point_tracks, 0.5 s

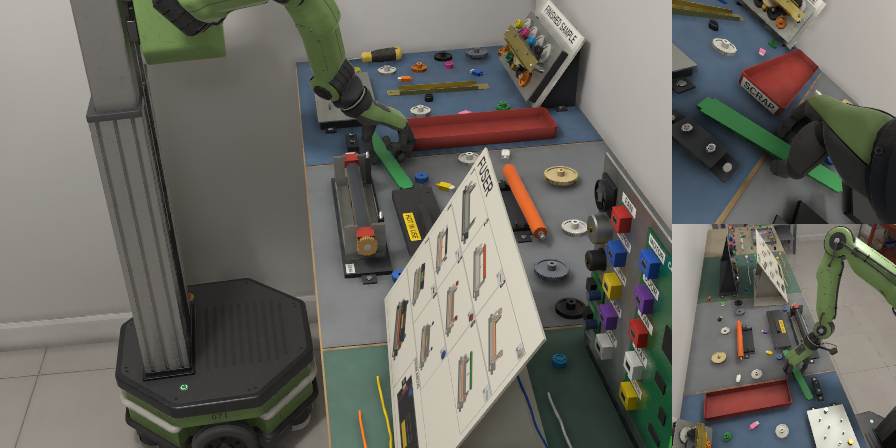R 102 -137 1762, 6 84 54, 96 -19 19, 37, tips 15 21 124, 24 73 125, 6 73 126, -10 40 66. Base. Camera 843, -6 -84 -53
0: (383.8, 100.6, 1.697)
1: (372.4, 157.7, 1.756)
2: (399.2, 152.7, 1.767)
3: (0.015, 0.021, 0.124)
4: (0.024, 0.073, 0.125)
5: (0.006, 0.073, 0.126)
6: (-0.010, 0.040, 0.066)
base: (0.000, 0.000, 0.000)

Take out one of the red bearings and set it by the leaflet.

0: (383.5, 82.2, 1.677)
1: (372.0, 140.6, 1.736)
2: (399.2, 135.6, 1.747)
3: (0.015, 0.022, 0.124)
6: (-0.010, 0.041, 0.066)
